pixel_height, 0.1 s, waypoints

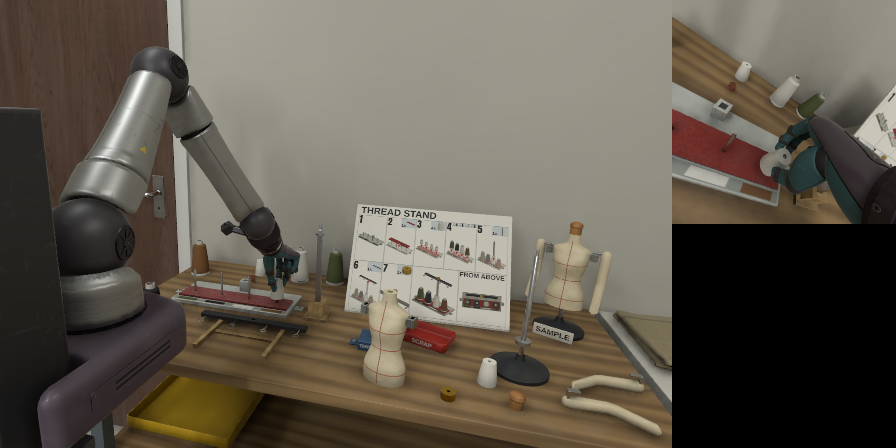R -133 433 1064, 2 100 9, 36 -9 93, 21, tips 15 27 124, 24 64 126, 6 62 125, -11 43 56, -22 42 51. Base. Camera 507, 1 24 97, 100 -5 0

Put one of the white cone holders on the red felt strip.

R277288057500500498486t502522493i498489496m499492497r500500500l501499500 B500500500
